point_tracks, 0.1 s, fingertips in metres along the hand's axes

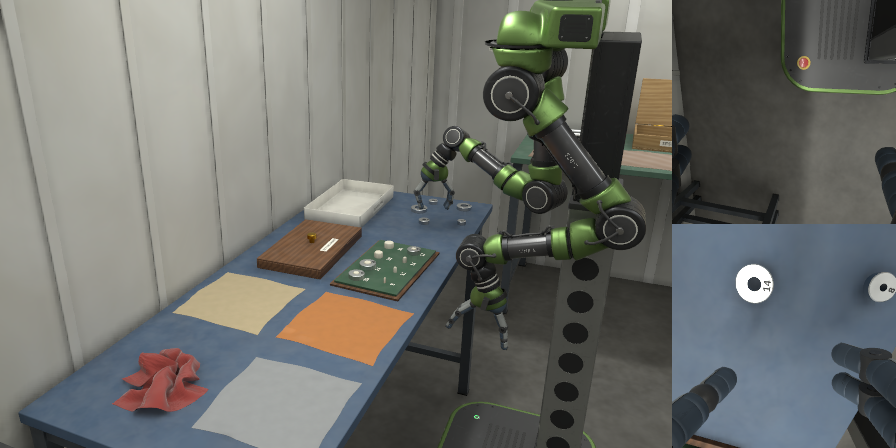R 332 -66 2111, 4 93 37, 100 -4 0, 67, tips 0 -43 146, 12 42 147, -12 42 147. L 372 286 1639, -14 86 50, 87 35 -36, 126, tips 0 75 145, 12 -74 147, -12 -74 147. Base. Camera 1690, -1 -93 -38
0: (433.6, 169.4, 2.066)
1: (420.1, 204.0, 2.111)
2: (445.9, 202.9, 2.110)
3 thumb: (0.000, -0.043, 0.146)
4 index: (0.012, 0.042, 0.147)
5 middle: (-0.012, 0.042, 0.147)
10: (488.2, 295.2, 1.579)
11: (503.1, 343.3, 1.613)
12: (450.4, 320.5, 1.665)
13 thumb: (0.000, 0.075, 0.145)
14 index: (0.012, -0.074, 0.147)
15 middle: (-0.012, -0.074, 0.147)
base: (0.000, 0.000, 0.000)

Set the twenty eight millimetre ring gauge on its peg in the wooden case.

0: (441.0, 165.4, 2.108)
1: (427.5, 199.0, 2.158)
2: (453.6, 198.5, 2.148)
3 thumb: (0.000, -0.044, 0.146)
10: (488.1, 295.2, 1.580)
11: (503.0, 343.3, 1.613)
12: (450.3, 320.6, 1.665)
